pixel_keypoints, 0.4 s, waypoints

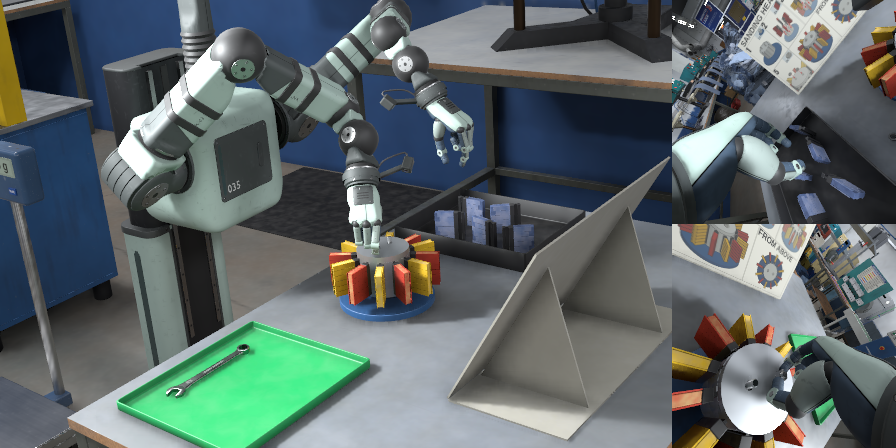R 68 49 1706, 11 92 37, -3 37 -93, 3, tips 14 27 90, 15 47 91, 6 38 53, -8 36 47. L 226 -123 1886, 10 92 37, -76 -17 62, 14, tips 13 -21 104, 13 -57 105, 5 -37 63, -8 -28 56. Base. Camera 784, -9 -92 -37

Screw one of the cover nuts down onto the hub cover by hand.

R531443501538537500539543502t500499500i500499500m500500500r500499500 L613312500610401499623404501t499501500i500500500m500500500r500500500
